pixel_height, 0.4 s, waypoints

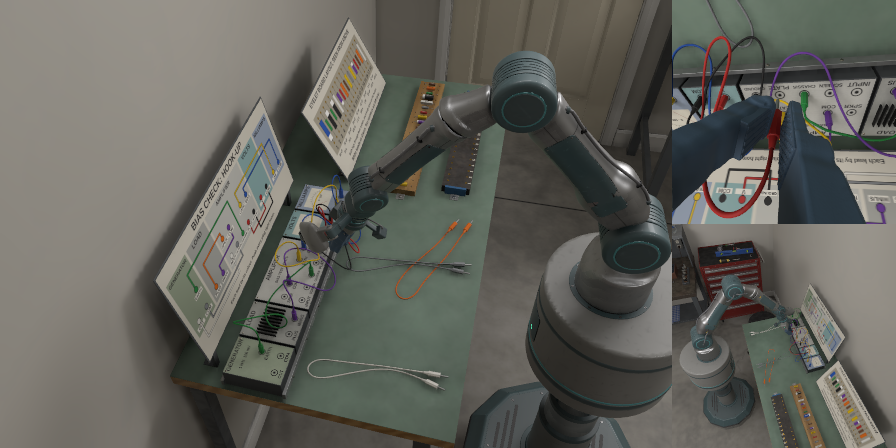R -58 1163 1015, -31 93 21, -62 -2 -79, 10. Base. Camera 1328, -4 73 68, 100 5 0

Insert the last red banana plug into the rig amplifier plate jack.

R328256104500499505490
